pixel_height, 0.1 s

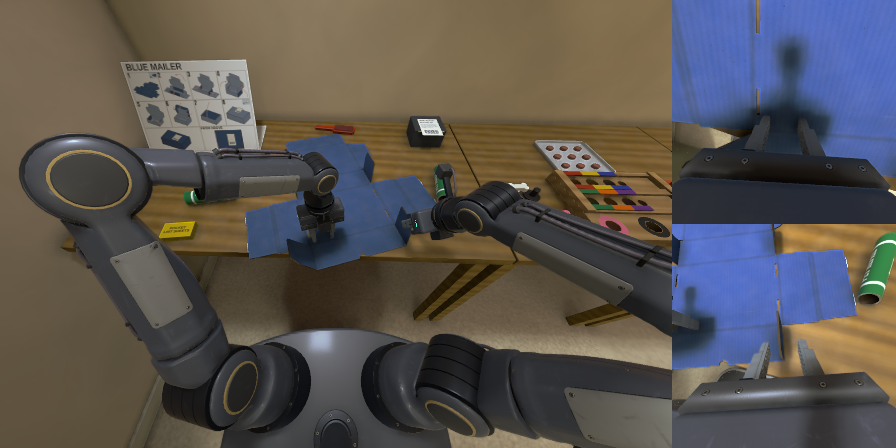R 200 452 345, -16 84 52, 96 0 29, 40. L -39 527 356, 0 100 0, 96 0 29, 40. Base. Head 0 53. Camera 542, 0 80 60, 100 0 0

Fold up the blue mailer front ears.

R408222067500500500500 L321235011500500500501 B500500500
